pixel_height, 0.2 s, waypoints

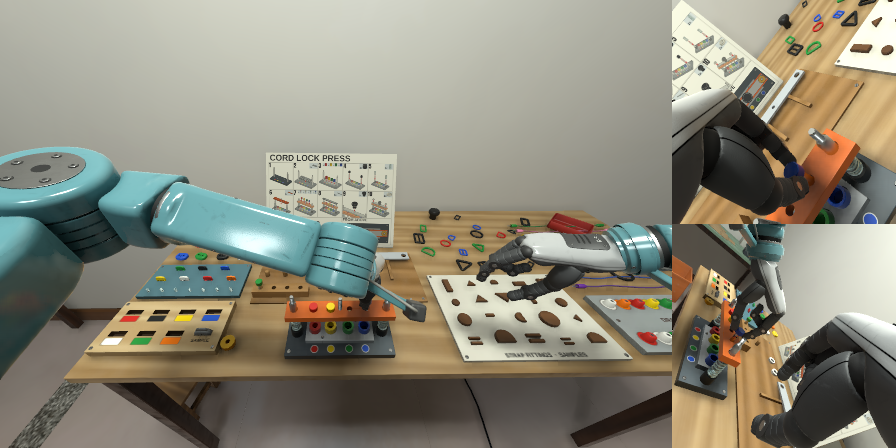R 270 295 242, -35 93 15, -85 -38 37, 26, tips 15 19 124, 15 75 125, 6 44 74. L 61 366 268, 2 100 0, -33 1 -94, 5, tips 15 -32 124, 16 -60 125, 7 -45 63. Base. Head 0 35. Camera 497, 0 58 81, 100 0 0

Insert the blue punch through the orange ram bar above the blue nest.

Rt500499500i500500500m500500499 L366298126500500500495t501492498i502508497m500500500 B500500500 E500501
